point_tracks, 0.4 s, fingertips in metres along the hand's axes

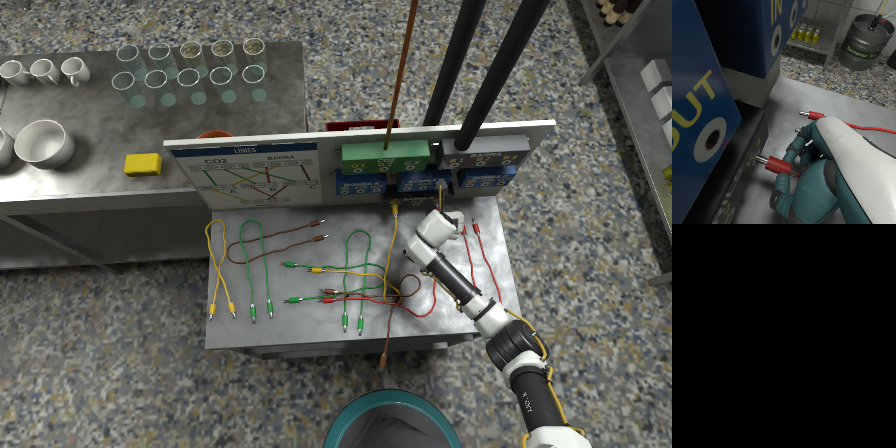R 291 -22 1190, -26 -10 96, 96 3 26, 2, tips 18 35 105, 18 59 107, 7 45 63, -10 43 56, -22 42 51. Base. Camera 2003, -1 -36 -93
0: (458.2, 219.2, 1.075)
1: (432.0, 215.3, 1.187)
2: (438.9, 215.5, 1.193)
3 thumb: (0.018, 0.035, 0.105)
4 index: (0.018, 0.059, 0.107)
5 middle: (0.007, 0.045, 0.063)
6 ring: (-0.010, 0.043, 0.056)
7 little: (-0.022, 0.042, 0.051)
base: (0.000, 0.000, 0.000)

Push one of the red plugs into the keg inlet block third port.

0: (457.4, 214.7, 1.074)
1: (431.8, 211.2, 1.187)
2: (438.0, 211.5, 1.192)
3 thumb: (0.021, 0.056, 0.092)
4 index: (0.023, 0.039, 0.093)
